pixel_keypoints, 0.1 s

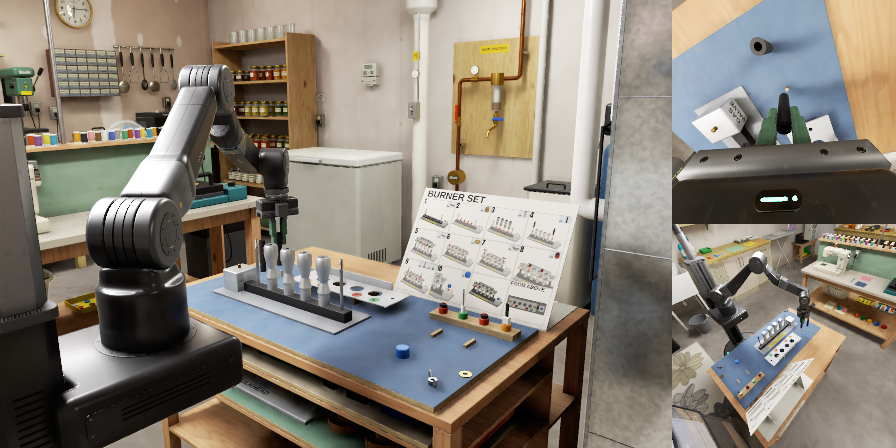R -163 47 1602, 2 98 22, 89 -12 44, 17. Base. Camera 524, -2 -97 -22

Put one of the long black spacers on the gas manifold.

R435444477433508478442507476
